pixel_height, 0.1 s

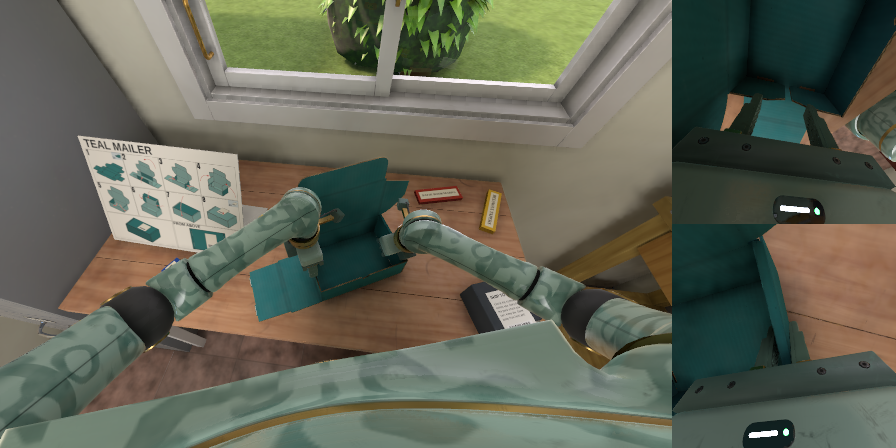R 151 638 350, -13 93 35, 94 1 33, 16. L -68 584 278, 0 100 0, 35 0 -94, 59. Base. Head -10 56. Camera 671, 0 83 56, 100 0 0

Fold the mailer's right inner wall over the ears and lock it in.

R389244035500500500494 L309264076499500501501 B500500500
